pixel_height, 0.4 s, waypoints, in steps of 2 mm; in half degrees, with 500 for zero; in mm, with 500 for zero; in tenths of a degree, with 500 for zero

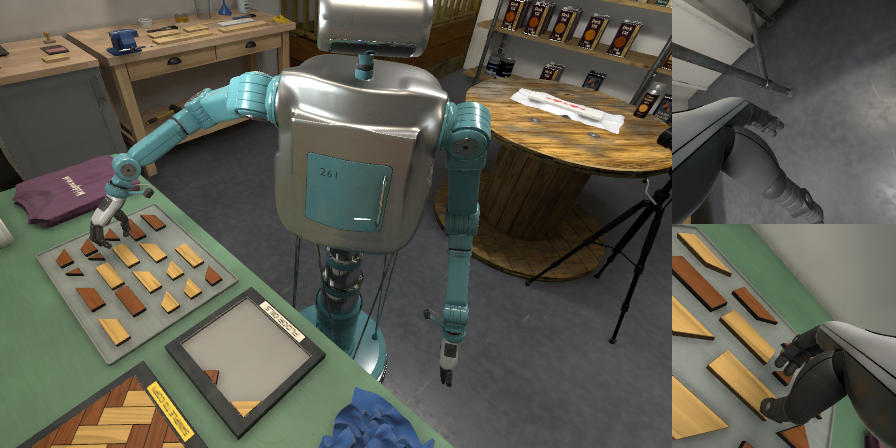R -605 810 803, 0 100 -1, -60 0 -80, 42, tips 15 18 124, 24 75 125, 6 75 125. L 434 1105 602, 31 91 27, 20 -34 92, 96, tips 15 12 123, 21 -106 124, 4 -106 125. Base. Camera 1680, 4 66 75, 100 -7 0

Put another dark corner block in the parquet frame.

R106228425501511501501t500500500i500500500m500499500 L446362288 B500500500
